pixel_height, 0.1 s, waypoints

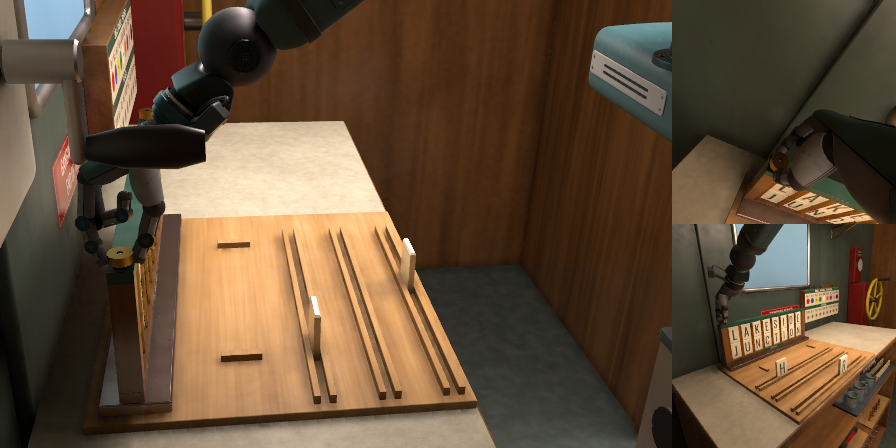R -207 390 733, -1 97 -24, -100 -1 4, 8, tips 6 30 123, 18 62 125, 7 44 64. Base. Camera 597, 1 43 90, 100 -3 0

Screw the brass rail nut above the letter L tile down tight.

R119251207481521502492t517523492i501479492m500501498 B500500499
